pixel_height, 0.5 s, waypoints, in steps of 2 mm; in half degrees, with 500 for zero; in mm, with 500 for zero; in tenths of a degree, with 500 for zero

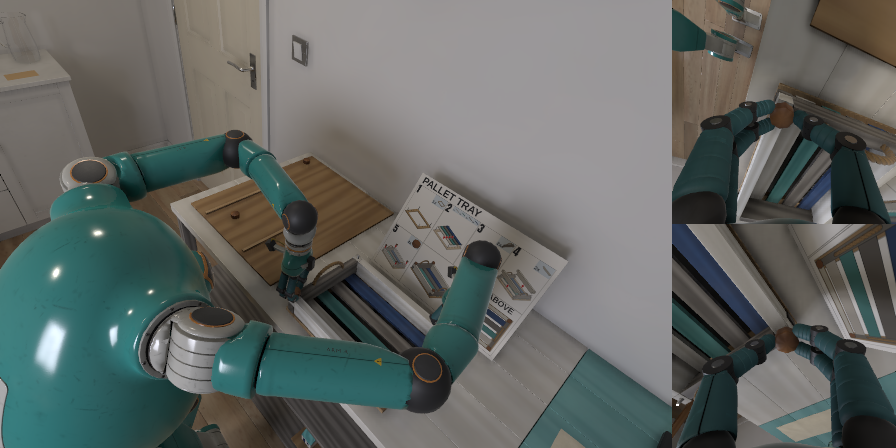R 347 777 550, 1 100 -1, 98 -1 18, 18, tips 0 -17 145, 12 17 147, -12 19 146. L -21 776 634, -1 100 0, 49 0 87, 18, tips 0 18 145, 12 -18 146, -12 -17 146. Base. Camera 1683, 7 66 75, 99 -10 0

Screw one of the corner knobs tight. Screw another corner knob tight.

R448326453501625499485t500513495i500488497m500489496 L295289454499622500484t500486495i500510497m500511496
